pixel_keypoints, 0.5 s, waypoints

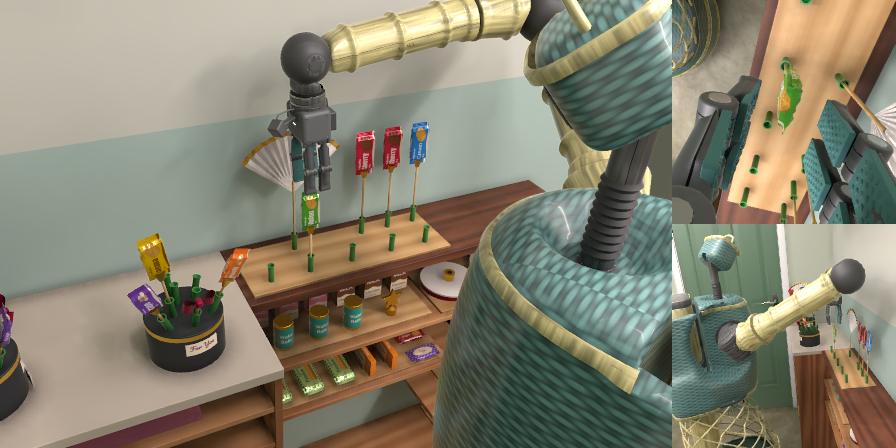R -47 -89 1209, 2 83 55, -43 -49 76, 43. Camera 815, 4 -84 -54

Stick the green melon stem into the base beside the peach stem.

R472379522
